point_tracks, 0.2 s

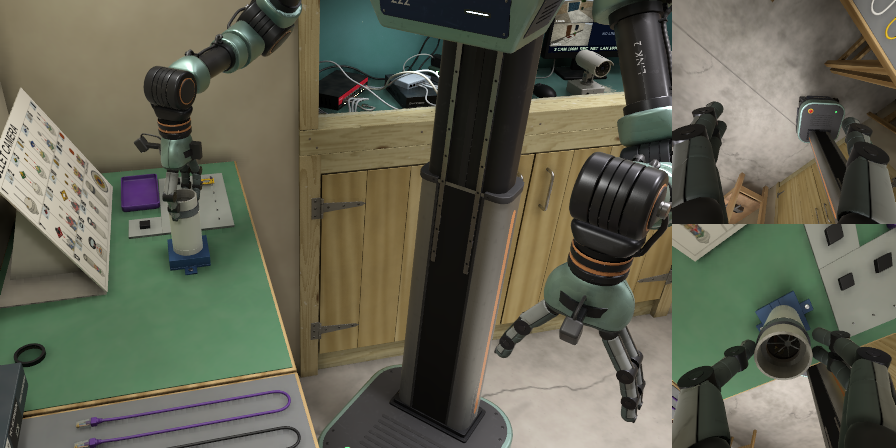R -298 -42 1290, -3 85 53, 16 -52 84, 61, tips 0 -40 145, 12 39 146, -12 39 147. L 263 171 753, -2 85 53, -82 -32 48, 126, tips 0 75 145, 12 -74 147, -12 -74 147. Base. Camera 1627, 3 -85 -53
0: (176.1, 145.8, 1.226)
1: (174.5, 212.2, 1.256)
2: (189.4, 191.7, 1.324)
3: (0.000, -0.040, 0.145)
4: (0.012, 0.039, 0.146)
5: (-0.012, 0.039, 0.147)
10: (589.5, 289.4, 0.690)
11: (505.1, 346.3, 0.788)
12: (631.3, 401.8, 0.719)
13: (0.000, 0.075, 0.145)
14: (0.012, -0.074, 0.147)
15: (-0.012, -0.074, 0.147)
base: (0.000, 0.000, 0.000)

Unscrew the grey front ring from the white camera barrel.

0: (176.1, 145.7, 1.227)
1: (175.1, 211.4, 1.258)
2: (188.9, 192.3, 1.322)
3: (0.000, -0.034, 0.145)
4: (0.012, 0.034, 0.146)
5: (-0.012, 0.035, 0.146)
10: (589.3, 289.4, 0.690)
11: (504.9, 346.3, 0.788)
12: (631.1, 401.8, 0.719)
